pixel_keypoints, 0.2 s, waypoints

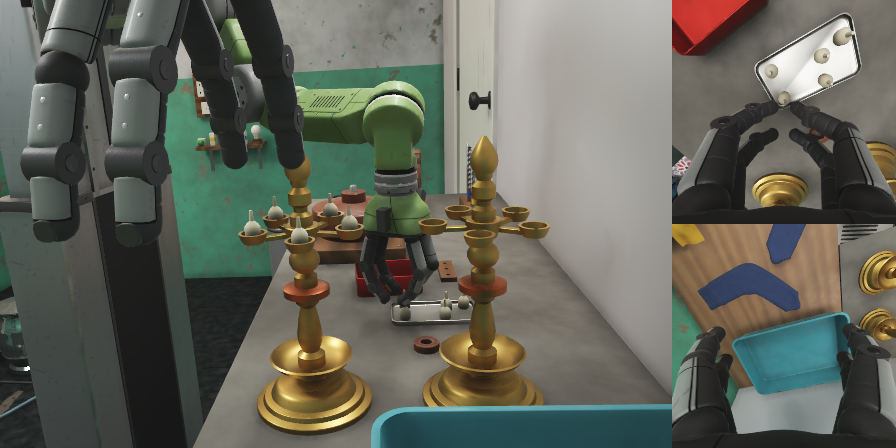R -67 -26 292, 6 96 27, 31 -27 91, 126, tips 18 -74 147, 18 74 147, -18 74 147, -18 -74 147. L 92 98 882, 6 96 27, 85 10 -52, 12, tips 18 14 146, 18 -14 147, -18 -14 147, -18 14 147. Base. Camera 391, -6 -96 -27

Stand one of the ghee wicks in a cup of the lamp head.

R329086500 L559488503573609501550603503t500500500i500500500m500500500r500500500 B500500500
